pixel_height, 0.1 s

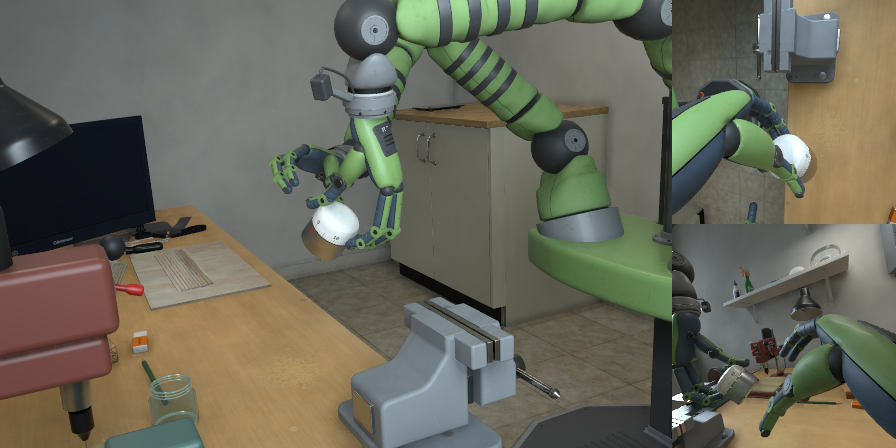R -41 203 1003, 1 44 -90, -75 -59 -29, 88, tips 15 -11 143, 23 92 144, 6 92 144. L -16 203 865, -53 73 43, -66 -67 33, 62, tips 15 -4 146, 23 -80 144, 6 -81 144. Camera 413, -2 24 97, 100 7 0

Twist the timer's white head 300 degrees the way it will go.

R315204207483496502500t500500500i500500500m500500500 L333214216520486500485t502474502i498521495m500512498
